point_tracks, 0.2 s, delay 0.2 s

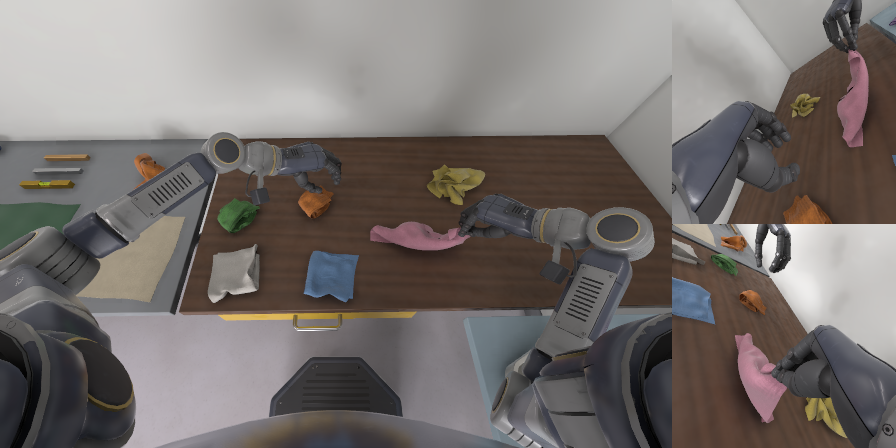R 284 17 598, -21 35 91, -69 -71 12, 0, tips 14 50 123, 22 50 125, 3 52 127, -13 47 122, -27 49 109. L -23 -94 643, 39 37 84, -85 49 17, 31, tips 15 -24 124, 21 -70 125, 4 -70 125, -12 -69 122, -28 -71 109. Base. Head 0 57. Camera 1469, 0 -54 -84
0: (508.5, 209.1, 0.488)
1: (468.7, 234.2, 0.597)
2: (461.8, 227.7, 0.599)
3: (0.014, 0.050, 0.123)
4: (0.022, 0.050, 0.125)
5: (0.003, 0.052, 0.127)
6: (-0.013, 0.047, 0.122)
7: (-0.027, 0.049, 0.109)
10: (300.0, 152.9, 0.542)
11: (316.2, 188.5, 0.647)
12: (334.5, 177.4, 0.639)
13: (0.015, -0.024, 0.124)
14: (0.021, -0.070, 0.125)
15: (0.004, -0.070, 0.125)
16: (-0.012, -0.069, 0.122)
17: (-0.028, -0.071, 0.109)
base: (0.000, 0.000, 0.000)
head: (-0.001, 1.001)

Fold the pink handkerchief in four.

0: (510.9, 195.8, 0.492)
1: (471.8, 223.6, 0.600)
2: (464.8, 217.2, 0.603)
3: (0.020, 0.082, 0.102)
4: (0.019, 0.028, 0.114)
5: (0.005, 0.037, 0.119)
10: (305.1, 157.5, 0.541)
11: (319.6, 192.9, 0.646)
12: (337.1, 183.4, 0.639)
13: (0.015, -0.025, 0.124)
14: (0.021, -0.069, 0.125)
15: (0.004, -0.069, 0.125)
17: (-0.028, -0.072, 0.109)
